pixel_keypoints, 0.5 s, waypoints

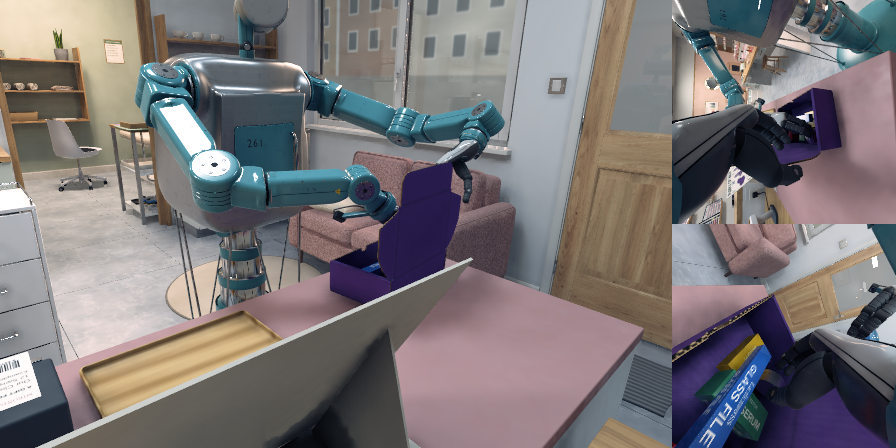R 171 76 964, 33 94 7, 65 -29 71, 30, tips 14 25 125, 21 70 125, 4 70 126. L 276 -59 998, 7 96 -29, 99 -5 9, 36, tips 15 -21 124, 21 -73 125, 4 -73 125. Base. Camera 1223, 2 -95 -31

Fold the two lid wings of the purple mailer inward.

R533428463548510461559498472t500499500i500499501m500501500 L609391500629460500604461500t500499500i500499500m500500500 B500500500
